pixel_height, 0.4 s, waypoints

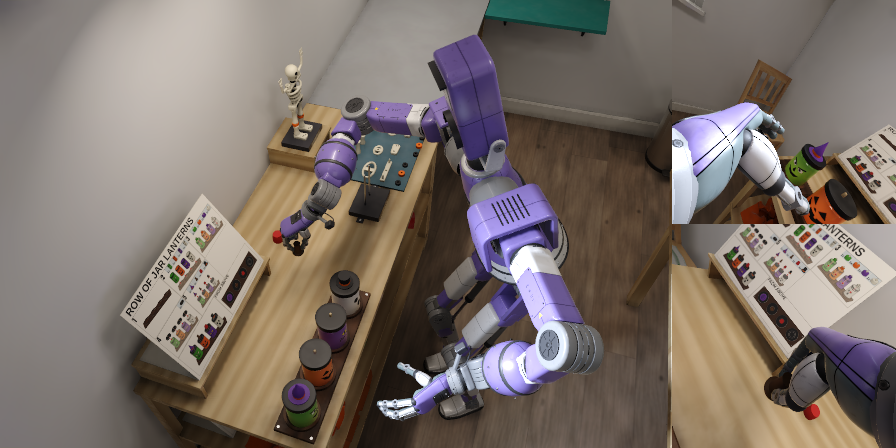R -197 1389 1071, 0 100 0, -99 0 -15, 8, tips 15 29 124, 16 61 125, 7 45 63, -10 42 56. L 62 1336 598, -82 38 44, 47 0 88, 96, tips 15 9 124, 21 -103 125, 4 -103 125, -12 -103 121. Base. Camera 1552, -4 77 64, 100 6 0

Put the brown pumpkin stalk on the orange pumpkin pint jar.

R302285176500472500492t502514496i502487496m500500500r500499500 L392385216t500500500
